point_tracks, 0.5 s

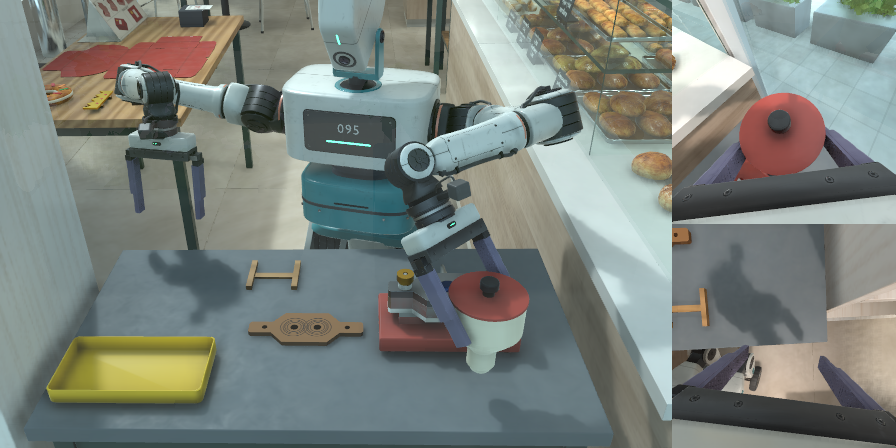R -354 -31 1402, -1 92 40, -97 -10 21, 128. L 226 143 987, 45 89 -1, -74 36 -56, 112. Base. Camera 788, -3 -85 -52
0: (163.0, 154.3, 1.353)
1: (200.9, 211.6, 1.386)
2: (136.9, 205.0, 1.417)
10: (449.7, 246.8, 0.988)
11: (457.7, 338.8, 0.950)
12: (511.7, 299.7, 1.024)
base: (0.000, 0.000, 0.000)

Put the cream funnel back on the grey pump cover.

0: (163.0, 154.2, 1.354)
1: (200.9, 211.5, 1.386)
2: (136.9, 205.0, 1.418)
10: (430.2, 175.2, 1.035)
11: (438.4, 259.3, 0.998)
12: (489.3, 228.7, 1.069)
